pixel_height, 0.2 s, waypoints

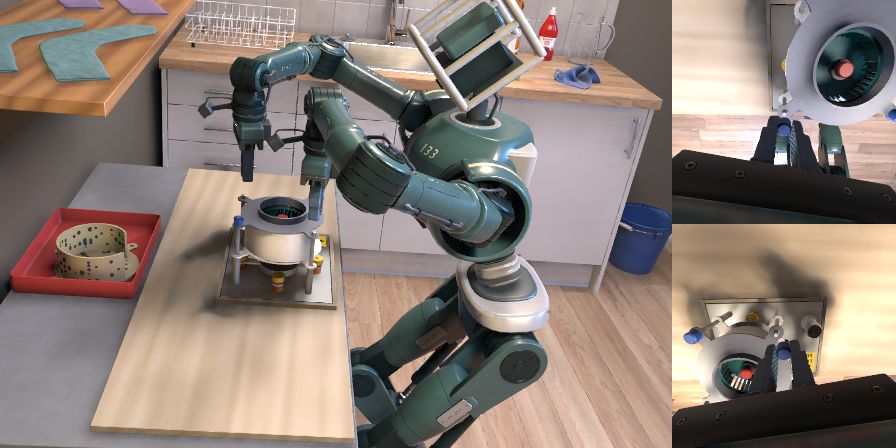R -129 590 1364, 1 100 1, -24 -1 97, 17. L 17 590 1213, 0 100 0, 18 0 98, 17. Base. Camera 800, 4 45 89, 100 -9 0

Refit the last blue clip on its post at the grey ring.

R243174209499501501484 L314210209500500500483 B500500500
